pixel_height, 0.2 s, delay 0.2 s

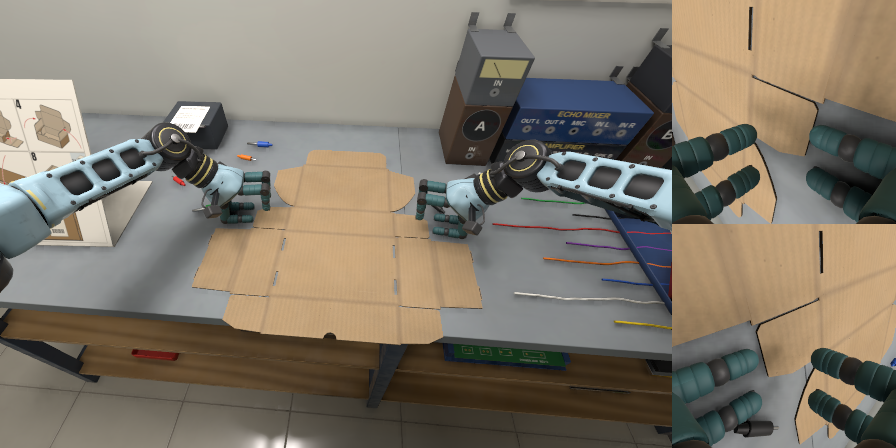R 182 503 435, -61 78 16, -75 -63 20, 35, tips 19 -25 110, 19 26 111, -19 26 111, -19 -25 110. L -155 503 463, 63 78 6, -77 63 -7, 35, tips 19 25 110, 19 -26 111, -19 -26 111, -19 25 110. Base. Head 4 50. Camera 514, 0 76 64, 100 0 0

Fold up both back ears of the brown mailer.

R417219011500500500502t500497502i500501500m500501500r500497502 L266210011500500500503t500503502i500499500m500500500r500503502 B500500500
